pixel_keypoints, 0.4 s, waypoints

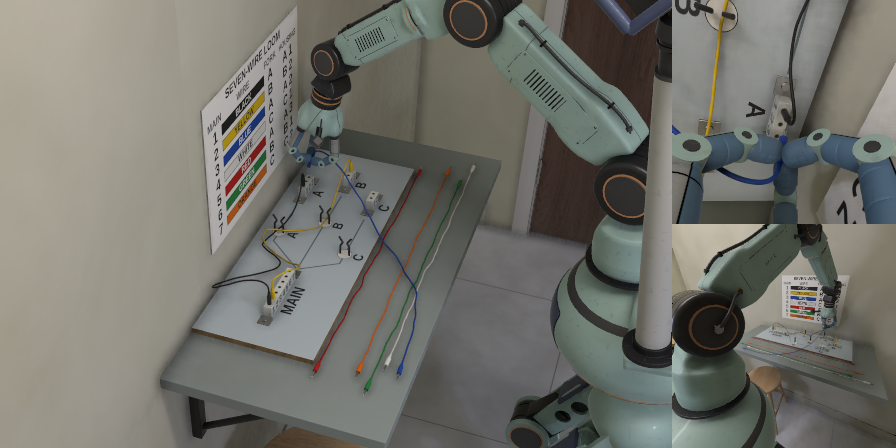R -53 -128 2065, -22 73 64, -80 -51 31, 2, tips 0 -10 133, 6 4 131, -8 6 133. Base. Camera 1254, 2 -79 -61

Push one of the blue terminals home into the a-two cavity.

R485348514476420514470415513t500509494i492496494m511492491
